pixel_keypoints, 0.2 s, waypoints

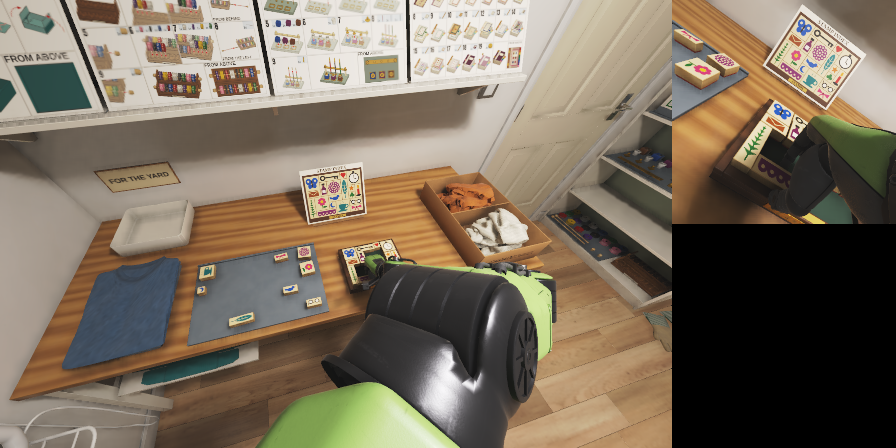R 121 193 872, -2 66 75, -22 -73 64, 18, tips 14 23 124, 15 68 126, 7 43 71, -10 40 63. Base. Head -52 49. Camera 828, 0 -66 -75

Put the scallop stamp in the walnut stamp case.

R537549495534581499532572492t500501500i500501499m500501501r500500501 B500500500 E501500
